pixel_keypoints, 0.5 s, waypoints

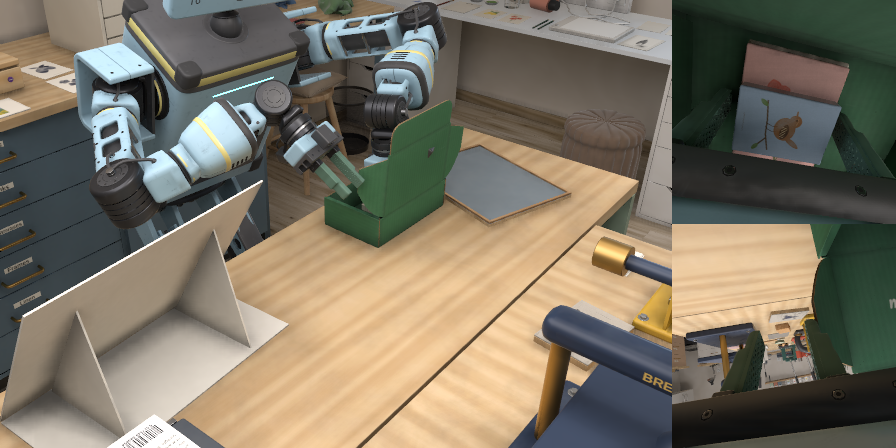R 26 -70 1381, 69 73 -2, 49 -45 75, 41. L 122 -39 1600, 11 90 43, -66 39 -65, 97. Base. Camera 808, 0 -86 -52

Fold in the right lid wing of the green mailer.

R473367508517442518526418524 L552399503538494503573461505 B500500501
